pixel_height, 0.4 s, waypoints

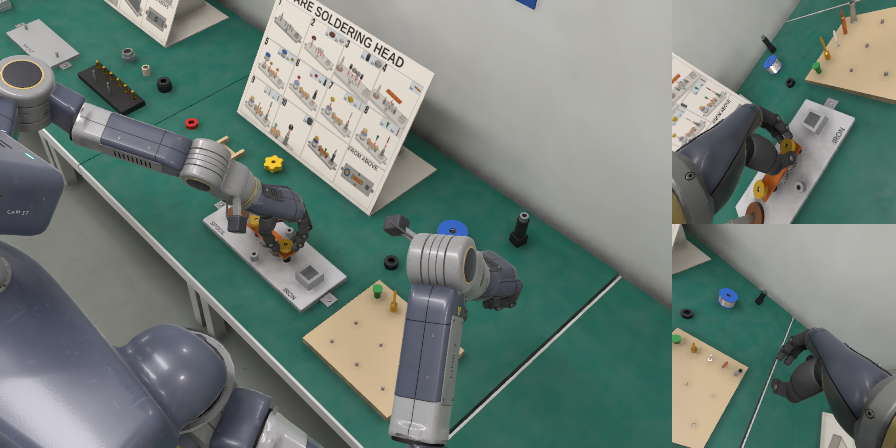R 194 905 652, 0 100 0, 74 0 67, 30, tips 15 24 124, 24 69 125, 6 69 125, -10 40 66, -22 39 59. L -94 1039 886, 0 100 0, -97 0 -26, 18, tips 15 -30 125, 24 -62 125, 6 -63 126, -10 -42 56, -22 -41 51. Base. Camera 1097, 0 74 67, 100 0 0

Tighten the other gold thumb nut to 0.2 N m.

R472305192500500500501t499500500i500501500m500501500r500500500l500500500 L285242058499558500486t500481494i498509497m499511495r499499499l501501501 B500500500
